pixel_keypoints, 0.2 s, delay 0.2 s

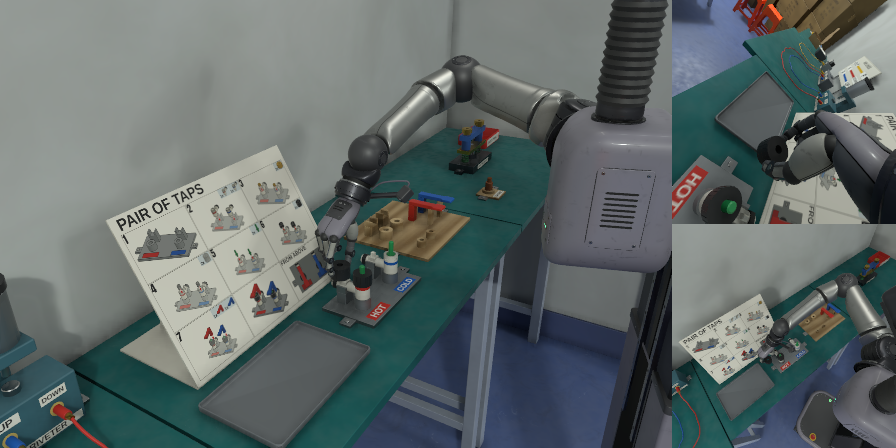R 6 73 1027, 2 90 43, -65 34 -68, 19, tips 13 17 104, 12 61 106, 6 38 52, -8 35 47. Base. Camera 639, -3 -90 -43

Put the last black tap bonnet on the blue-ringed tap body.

R536430575539515566532522577t501508498i501492498m500500500r500500500 B500500500
